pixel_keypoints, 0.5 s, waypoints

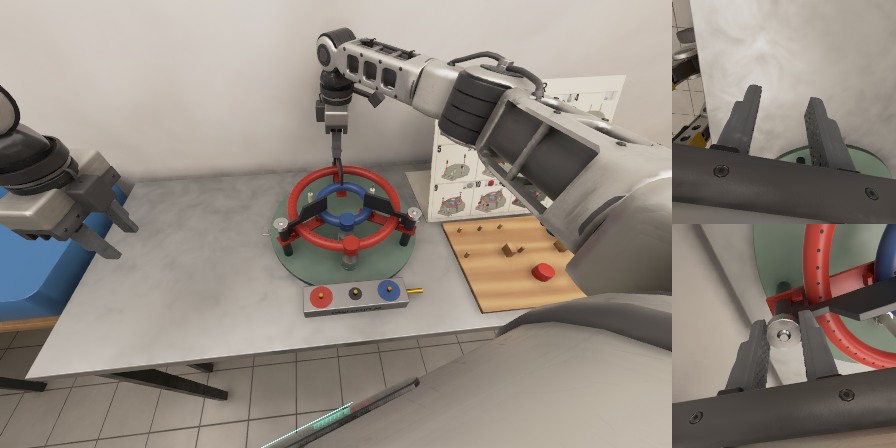R 2 -187 625, 0 62 78, -2 78 -62, 25. L -327 22 379, 0 62 78, 4 -78 62, 38. Base. Head -22 52. Camera 1341, 0 -62 -78

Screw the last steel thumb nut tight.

R500313499502376506498397492 L212429498294498499272545499 E501500
